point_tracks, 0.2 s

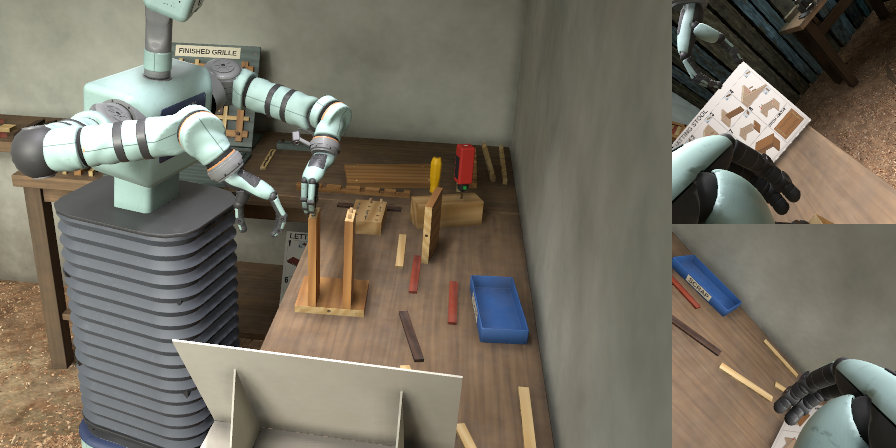R -136 7 1366, -1 91 41, 99 7 -13, 45, tips 13 10 104, 18 68 106, 4 68 105. L -52 -35 1626, -3 94 34, 24 -32 92, 15, tips 12 -27 104, 18 -54 105, 4 -54 105. Base. Camera 893, 2 -91 -41
0: (256.6, 163.1, 1.316)
1: (240.7, 225.6, 1.370)
2: (276.3, 228.4, 1.361)
3: (0.013, 0.010, 0.104)
4: (0.018, 0.068, 0.106)
5: (0.004, 0.068, 0.105)
10: (311.5, 151.3, 1.585)
11: (312.4, 204.1, 1.642)
12: (307.9, 209.2, 1.610)
13: (0.012, -0.027, 0.104)
14: (0.018, -0.054, 0.105)
15: (0.004, -0.054, 0.105)
base: (0.000, 0.000, 0.000)

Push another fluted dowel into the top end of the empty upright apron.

0: (256.7, 163.3, 1.316)
1: (240.8, 225.8, 1.370)
2: (276.3, 228.6, 1.361)
10: (311.6, 158.8, 1.593)
11: (312.6, 210.9, 1.651)
12: (307.8, 216.4, 1.616)
13: (0.013, -0.024, 0.105)
